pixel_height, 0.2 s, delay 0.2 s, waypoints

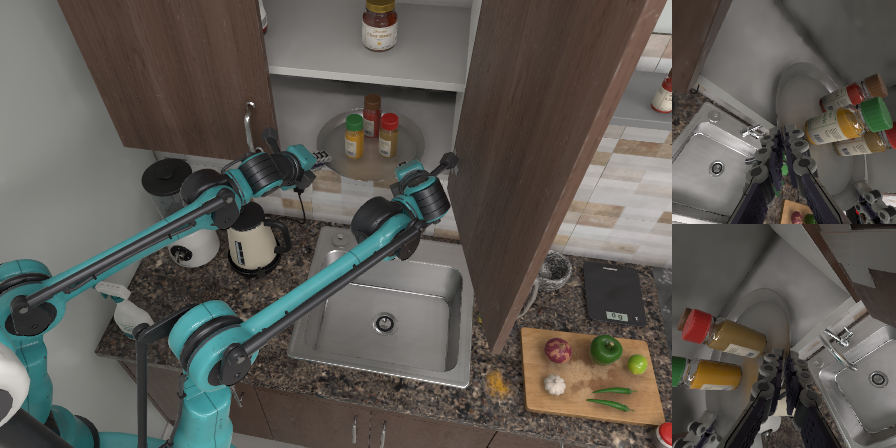R 125 843 823, -4 57 82, 41 76 -51, 4. L -56 843 863, 40 57 72, 62 -75 25, 4. Camera 1485, -2 78 63, 100 3 0

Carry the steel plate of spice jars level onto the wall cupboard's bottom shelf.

R407153641500493498496 L327142643500494498496
